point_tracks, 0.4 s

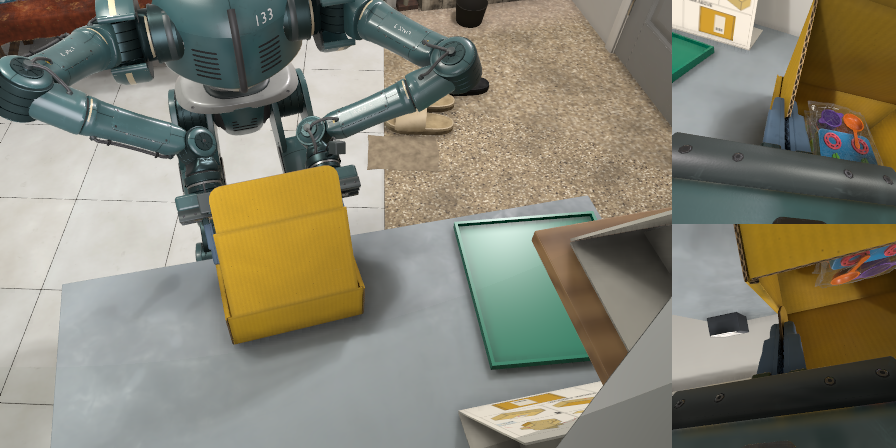R -209 60 1153, 23 97 -9, 96 -21 16, 3. L 11 13 1194, 25 91 -33, -96 21 -16, 2. Base. Camera 1824, -1 -62 -79
0: (205.1, 192.0, 1.164)
1: (212.8, 257.5, 1.152)
2: (225.4, 254.7, 1.155)
10: (325.1, 173.4, 1.234)
11: (335.2, 231.3, 1.192)
12: (346.7, 228.8, 1.196)
base: (0.000, 0.000, 0.000)

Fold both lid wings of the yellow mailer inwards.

0: (202.6, 193.9, 1.170)
1: (207.3, 259.8, 1.155)
2: (227.7, 254.9, 1.162)
10: (327.4, 174.5, 1.242)
11: (336.7, 231.7, 1.198)
12: (347.0, 229.6, 1.200)
